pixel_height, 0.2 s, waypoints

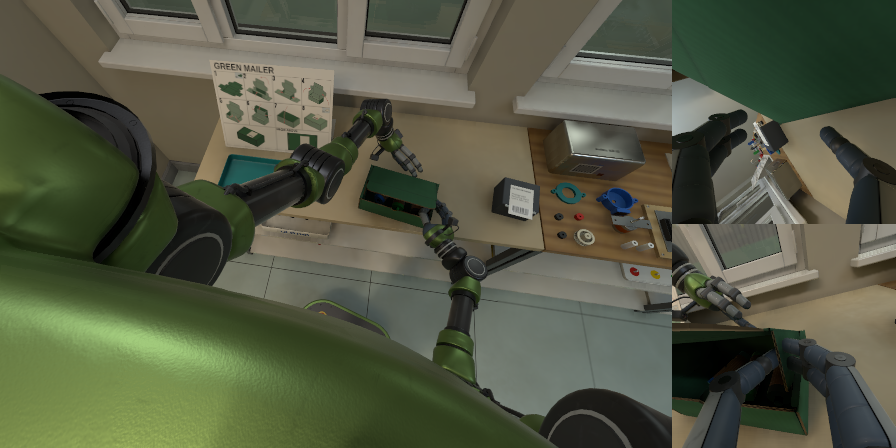R 309 792 396, 8 22 97, 98 16 -12, 0, tips 0 -8 145, 12 5 145, -12 8 146. L 248 791 532, 64 56 -52, -13 76 64, 80, tips 0 49 145, 12 -48 147, -12 -49 146. Base. Camera 909, 0 92 39, 100 0 0

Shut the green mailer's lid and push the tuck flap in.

R432204115499500500500t500524485i500485494m500481490 L408174108513505502501t500500500i500499499m500500500 B500500500
